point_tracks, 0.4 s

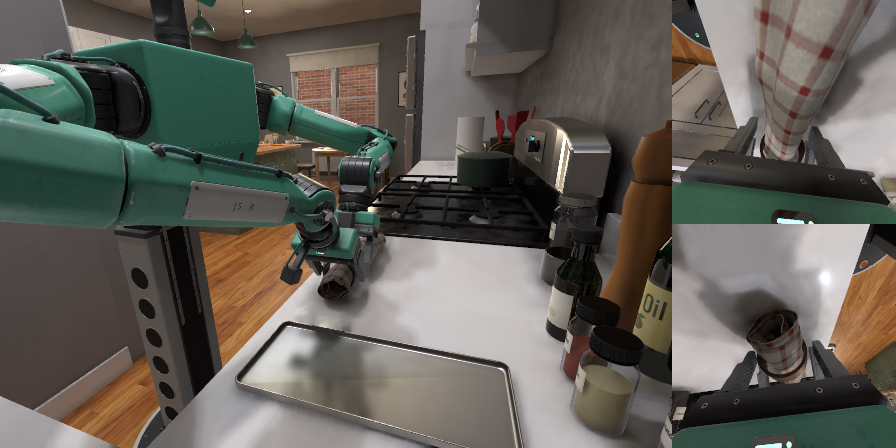R 7 94 644, 25 60 76, -93 -7 37, 82. L 20 94 680, -14 98 -14, 93 8 -37, 75. Base. Camera 320, -4 -95 -30
0: (321.4, 235.7, 0.553)
1: (363.4, 273.8, 0.625)
2: (315.3, 267.3, 0.663)
10: (351.8, 212.0, 0.697)
11: (366.4, 271.0, 0.663)
12: (323.5, 265.2, 0.698)
base: (0.000, 0.000, 0.000)

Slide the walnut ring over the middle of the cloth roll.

0: (318.4, 236.8, 0.542)
1: (360.6, 280.0, 0.608)
2: (311.6, 273.0, 0.646)
10: (350.6, 207.0, 0.690)
11: (368.6, 266.6, 0.651)
12: (318.9, 260.4, 0.691)
